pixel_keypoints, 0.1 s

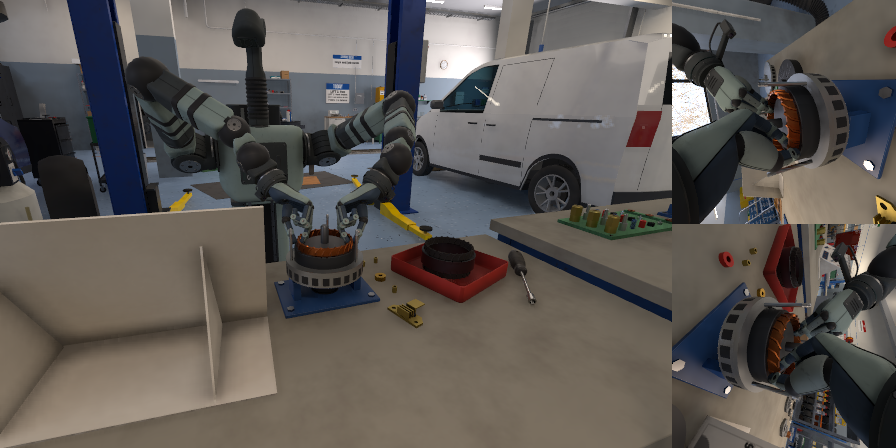R -79 30 695, 2 96 -28, 100 -1 2, 0, tips 13 32 104, 14 49 105, 6 38 52, -9 36 47. L 33 30 698, -1 96 -28, 100 1 2, 0, tips 14 -32 104, 14 -49 105, 6 -38 52, -9 -36 47. Base. Camera 384, 1 -95 -33

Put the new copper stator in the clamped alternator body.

R462440500454521500467521501t500496500i499505500m500500501r500500500 L514440500520520501508520501t499503499i499494500m500500501r500500500 B500500500
